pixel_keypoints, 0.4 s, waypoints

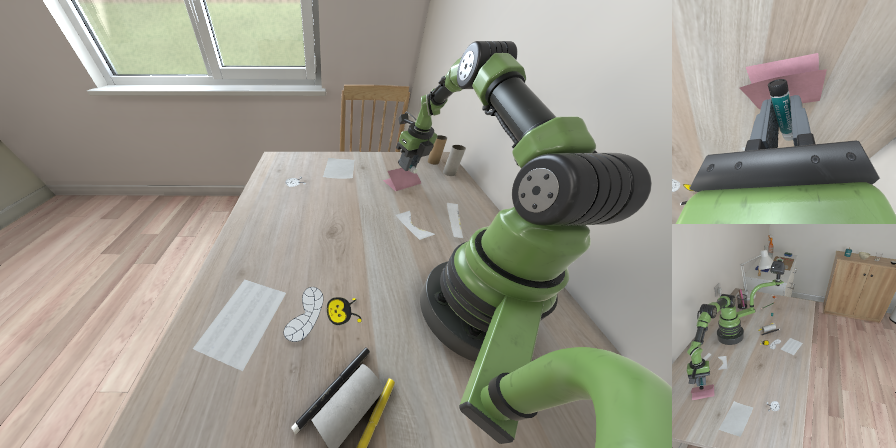R 228 -190 707, -7 63 78, 90 -30 32, 19. Camera 412, 0 -74 -68

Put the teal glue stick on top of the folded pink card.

R580372551564424547570421542
